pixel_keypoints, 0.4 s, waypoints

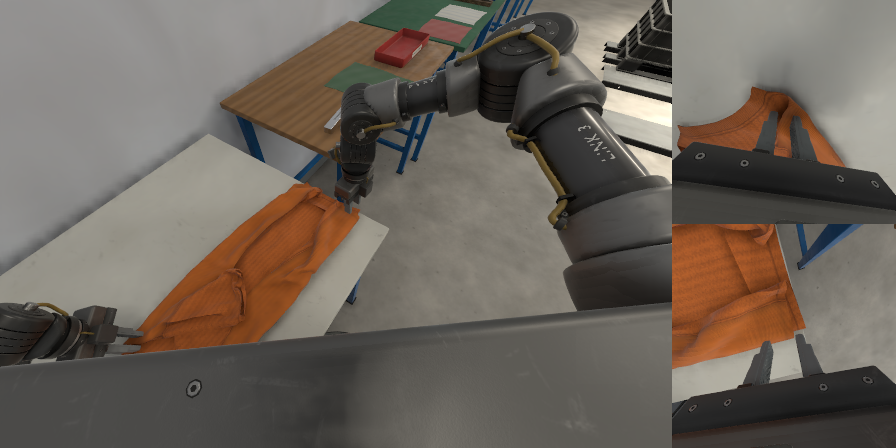R 48 -57 682, 1 53 85, 61 -67 42, 33. L -462 268 540, 21 48 85, -19 -83 52, 19. Base. Head -5 58. Camera 621, 0 -53 -85

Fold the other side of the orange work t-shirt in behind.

R518426502511477503520463499 L238668500300662497296684503 B500500500
